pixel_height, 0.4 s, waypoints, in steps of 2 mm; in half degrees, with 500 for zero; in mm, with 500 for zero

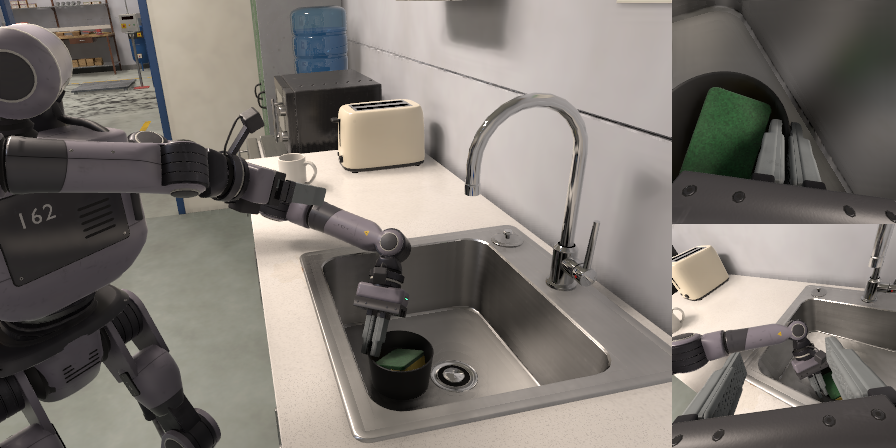R -78 282 772, 62 41 66, 72 1 -69, 86. L 36 627 802, -27 76 -59, -90 2 44, 8. Camera 1426, -2 41 91, 100 5 0

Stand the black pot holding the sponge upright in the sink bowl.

R296189572500500500500 L370348400501500501517
